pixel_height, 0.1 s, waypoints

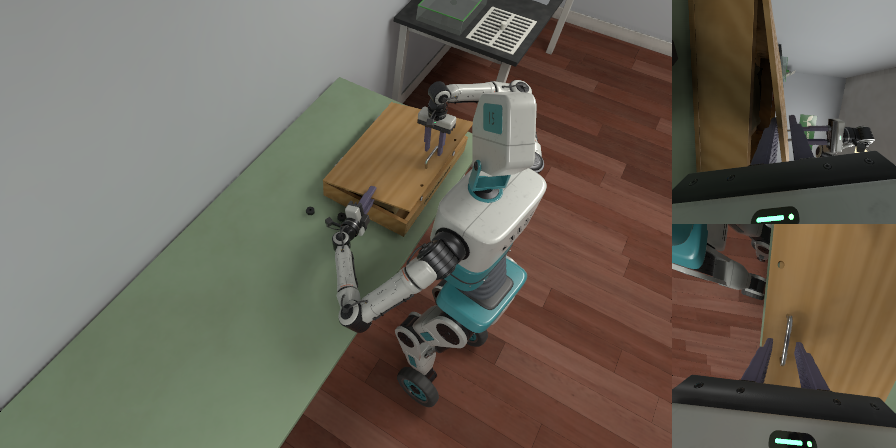R 372 1405 1346, 8 100 -6, -83 10 54, 41. L 141 1482 1200, 46 2 89, -20 -97 13, 20. Base. Camera 1621, 0 81 58, 100 0 0

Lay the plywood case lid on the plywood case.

R432152199497500495500 L372191140499500498499 B500500500
